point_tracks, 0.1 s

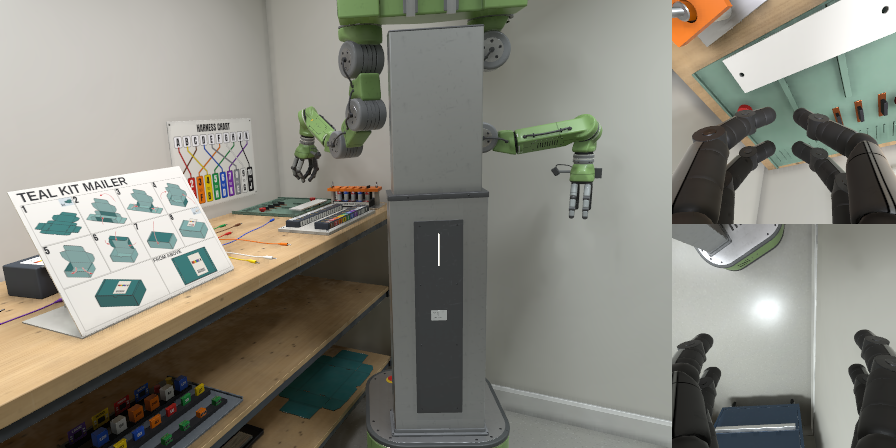R 777 -44 1537, 5 97 22, 51 -21 83, 126, tips 18 -74 147, 18 74 147, -18 74 147, -18 -74 147. L -132 -195 2024, -10 89 45, -80 19 -57, 15, tips 18 16 147, 18 -15 147, -18 -16 147, -18 16 147. Base. Camera 370, -5 -97 -22
0: (581.7, 171.5, 1.511)
1: (577.3, 213.6, 1.476)
2: (581.3, 205.0, 1.598)
3: (0.018, -0.074, 0.147)
4: (0.018, 0.074, 0.147)
5: (-0.018, 0.074, 0.147)
6: (-0.018, -0.074, 0.147)
10: (305.6, 149.0, 1.970)
11: (299.9, 177.0, 2.014)
12: (306.9, 175.9, 2.034)
13: (0.018, 0.016, 0.147)
14: (0.018, -0.015, 0.147)
15: (-0.018, -0.016, 0.147)
16: (-0.018, 0.016, 0.147)
base: (0.000, 0.000, 0.000)

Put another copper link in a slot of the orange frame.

0: (581.7, 171.5, 1.511)
1: (577.3, 213.7, 1.476)
2: (581.4, 205.0, 1.598)
10: (296.7, 152.2, 1.991)
11: (290.6, 180.2, 2.027)
12: (296.8, 178.9, 2.052)
14: (0.018, -0.016, 0.147)
